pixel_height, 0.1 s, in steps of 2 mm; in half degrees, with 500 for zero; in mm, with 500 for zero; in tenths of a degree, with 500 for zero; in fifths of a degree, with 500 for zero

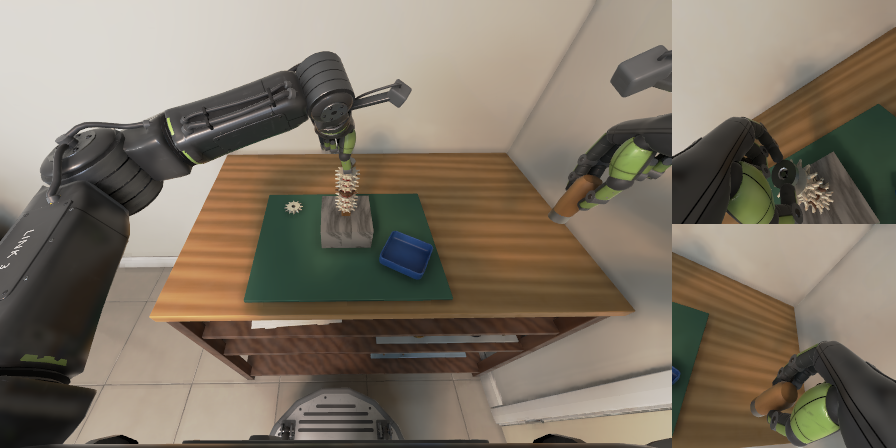R 357 240 269, -1 100 0, 40 0 91, 19, tips 15 29 124, 24 65 126, 5 61 124, -10 43 56, -22 42 51. L 26 321 454, 13 99 0, 0 0 -100, 15, tips 17 -26 106, 17 -68 108, 6 -44 66, -10 -42 59, -21 -41 53. Base. Head 0 49. Camera 1350, 0 75 66, 100 0 0

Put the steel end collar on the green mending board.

R584192555500500500486t503522493i498485495m500493497r500500500l500500500 L347157522500500500485t500497499i500503499m500500500r500500500l501501501 B500500500 E500500
